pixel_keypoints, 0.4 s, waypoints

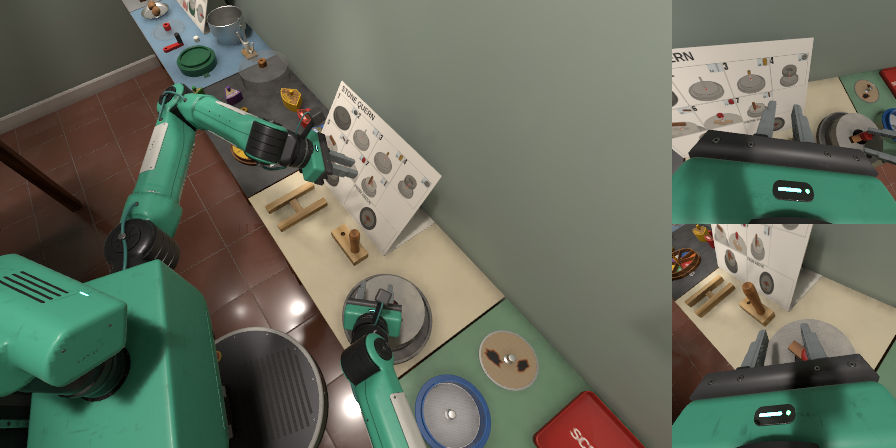R 92 147 782, 18 -42 89, 98 11 -15, 49. L 33 -129 796, 82 15 56, 17 85 -49, 24. Base. Camera 924, -7 -49 -87

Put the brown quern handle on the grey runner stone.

R514573659502532636532533641 L469394501515426501511404501 B500500500
